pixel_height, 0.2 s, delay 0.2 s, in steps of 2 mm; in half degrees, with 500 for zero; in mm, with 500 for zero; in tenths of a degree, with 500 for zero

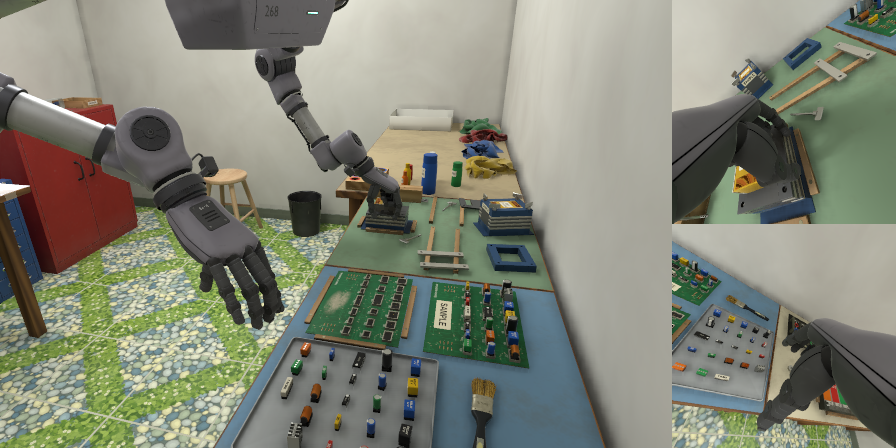R -136 316 497, 0 100 0, 86 0 -52, 96, tips 15 -12 123, 26 105 124, 5 106 125, -16 106 122, -40 102 103. L 131 481 1171, 2 100 0, -99 2 12, 26, tips 15 -18 124, 23 -75 125, 5 -43 74, -11 -40 66, -27 -38 60. Base. Camera 1316, -1 40 92, 100 2 0

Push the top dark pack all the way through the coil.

R237295500t500500500 L384210424500500500499t500500500i500499500m500500499r500500499l500500500 B500500500
